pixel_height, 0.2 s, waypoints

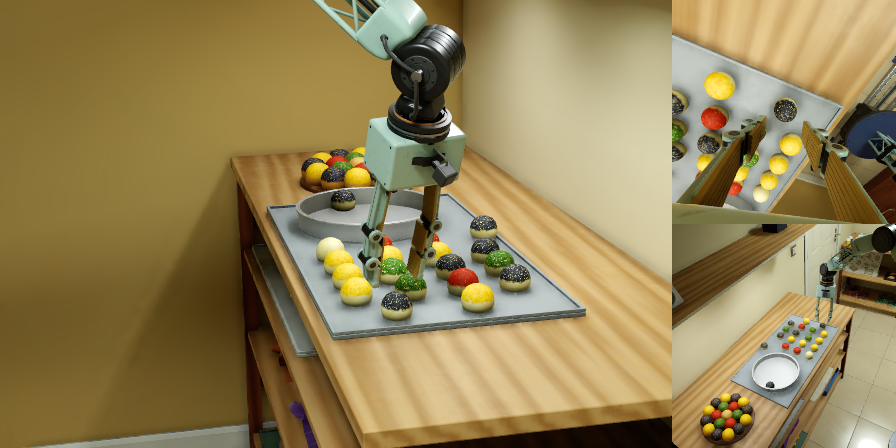R 77 537 1621, -13 95 29, -90 1 -43, 63. Base. Camera 630, -1 28 96, 100 2 0

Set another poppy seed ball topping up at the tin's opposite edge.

R394265092481500492500 B500500500
